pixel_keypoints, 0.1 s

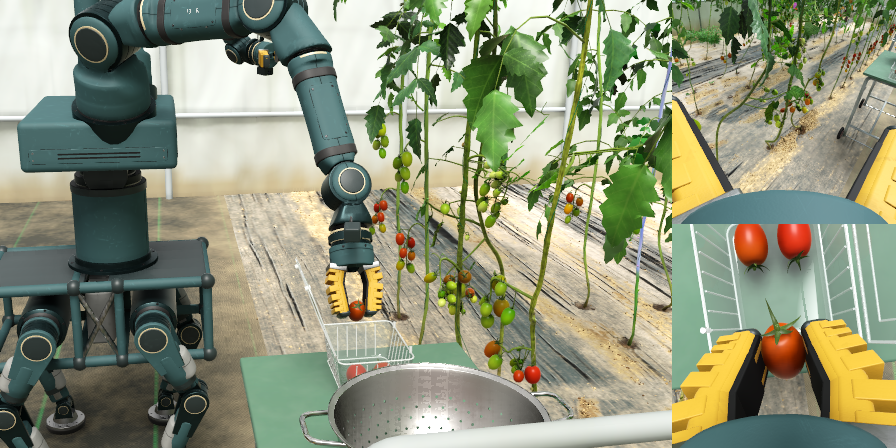R 31 131 1283, 8 97 -24, -98 3 -19, 22. L -135 -447 2248, 71 28 -65, -70 24 -67, 87. Camera 1126, 2 -96 -29

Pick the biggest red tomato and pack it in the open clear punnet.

R518539483535653485513655486 L421244500434256499465250501
